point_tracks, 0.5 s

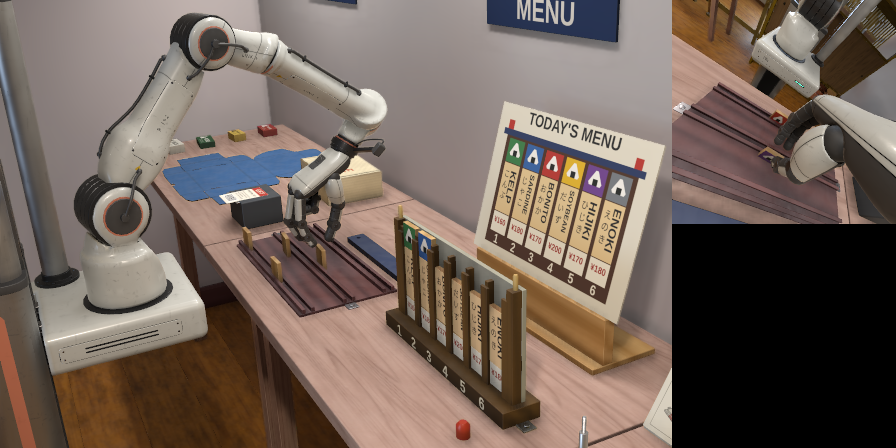R -37 26 1784, 8 93 35, -94 18 -28, 22, tips 22 45 176, 34 88 178, 9 89 177, -14 57 93, -31 55 84. Base. Camera 732, -8 -93 -36
0: (314.1, 183.7, 1.741)
1: (327.5, 232.9, 1.790)
2: (309.7, 236.4, 1.778)
3: (0.022, 0.045, 0.176)
4: (0.034, 0.088, 0.178)
5: (0.009, 0.089, 0.177)
6: (-0.014, 0.057, 0.093)
7: (-0.031, 0.055, 0.084)
base: (0.000, 0.000, 0.000)

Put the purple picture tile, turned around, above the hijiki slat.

0: (314.6, 196.2, 1.749)
1: (326.2, 245.2, 1.796)
2: (312.0, 248.0, 1.787)
3: (0.022, 0.049, 0.176)
4: (0.034, 0.083, 0.178)
5: (0.009, 0.085, 0.178)
6: (-0.014, 0.057, 0.095)
7: (-0.030, 0.055, 0.085)
